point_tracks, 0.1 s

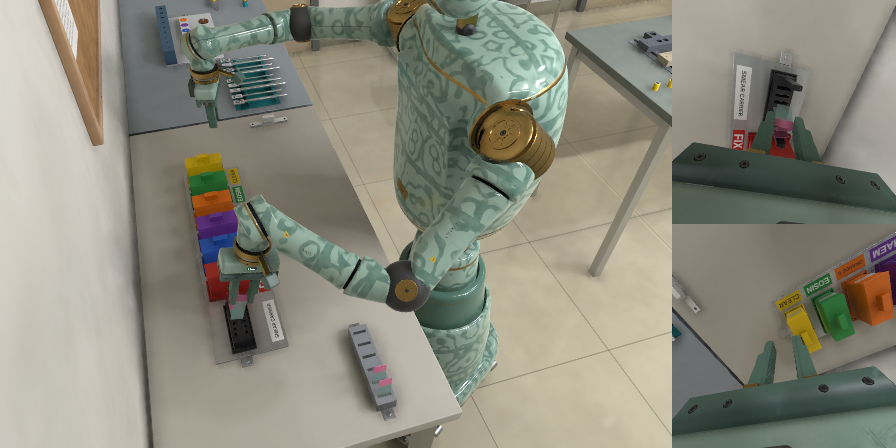R -317 -271 1476, 0 70 71, 4 71 -70, 24. L -191 148 1152, -24 75 62, -93 2 -38, 25. Base. Camera 1039, 0 -70 -71
0: (205.3, 77.6, 1.390)
1: (213.8, 113.7, 1.491)
2: (211.8, 123.5, 1.460)
10: (249.5, 253.6, 1.078)
11: (229.8, 296.6, 1.144)
12: (251.9, 295.1, 1.161)
base: (0.000, 0.000, 0.000)

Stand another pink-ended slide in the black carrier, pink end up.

0: (205.4, 77.5, 1.390)
1: (213.8, 113.6, 1.491)
2: (211.9, 123.5, 1.460)
10: (249.9, 254.5, 1.080)
11: (230.9, 297.4, 1.146)
12: (251.6, 296.0, 1.162)
